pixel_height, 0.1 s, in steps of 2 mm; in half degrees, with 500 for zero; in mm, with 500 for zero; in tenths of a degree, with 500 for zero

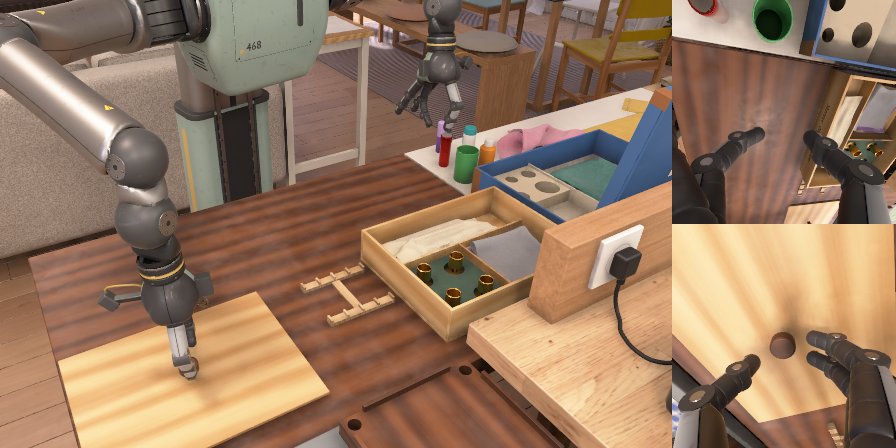R -213 646 635, 11 99 -2, -19 4 98, 48, tips 0 -34 145, 23 31 146, 0 31 146, -23 101 131. L 220 526 1197, 3 98 -20, 57 -18 -80, 40, tips 0 30 145, 23 -102 129, 0 -28 147, -23 -103 129. Base. Camera 1505, 0 55 84, 100 0 0

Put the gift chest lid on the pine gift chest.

R190355426500500500501t500500500i500500500m500500500r500502499 L437121490500500500501t500500500i500500501m500500500r500499500 B500500500
